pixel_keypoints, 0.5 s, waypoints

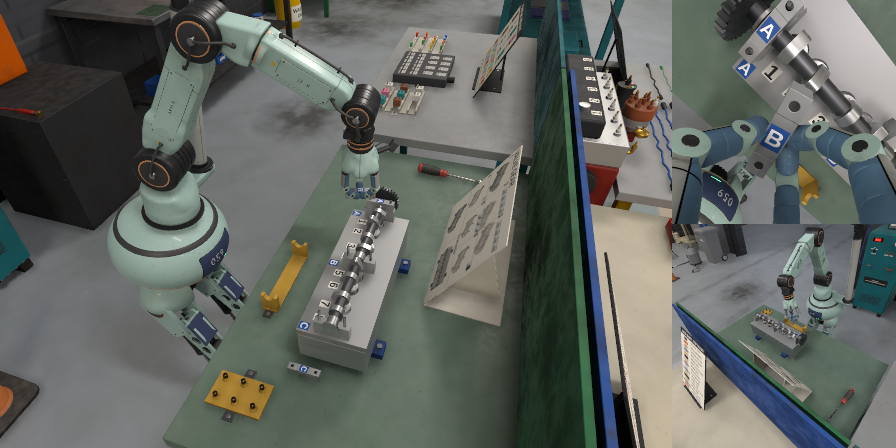R 58 -78 1139, 2 65 76, -5 76 -65, 10, tips 0 -21 147, 8 6 143, -5 6 144. Base. Camera 945, -2 -75 -66

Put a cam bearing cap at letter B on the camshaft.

R519453421521503424519512430t500520491i493489494m507484492
